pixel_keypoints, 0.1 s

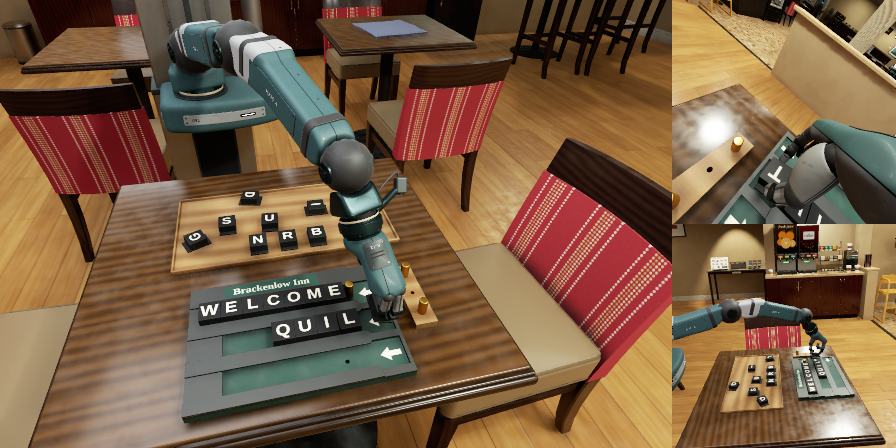R 78 126 662, 6 63 78, 33 72 -61, 21, tips 15 22 125, 15 72 125, 6 44 65. Camera 1328, 1 -78 -62

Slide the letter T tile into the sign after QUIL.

R551559504543608498550627513t500507499i501493499m500500500
